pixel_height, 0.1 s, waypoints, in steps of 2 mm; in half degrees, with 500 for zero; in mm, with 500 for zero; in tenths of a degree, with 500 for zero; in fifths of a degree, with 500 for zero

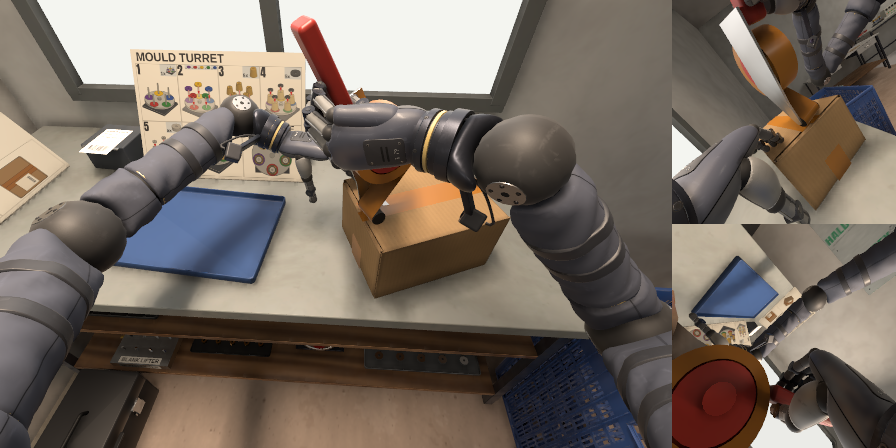R 4 185 380, -29 -5 96, -92 28 -27, 18, tips 15 26 125, 21 58 125, 4 61 126, -13 62 122, -28 61 110. L 3 394 478, 45 88 -14, -87 46 14, 96, tips 15 11 123, 21 -104 125, 4 -107 125, -13 -104 121, -28 -103 103. Base. Head 4 46. Camera 1293, 0 72 70, 100 0 0

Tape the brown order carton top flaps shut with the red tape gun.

R307128544509501476485t509535486i500495498m500497498r500495498l500492498 L336192444499500504491t500499500i500505501m499514503r500499500l500500500 B500500501 E498499
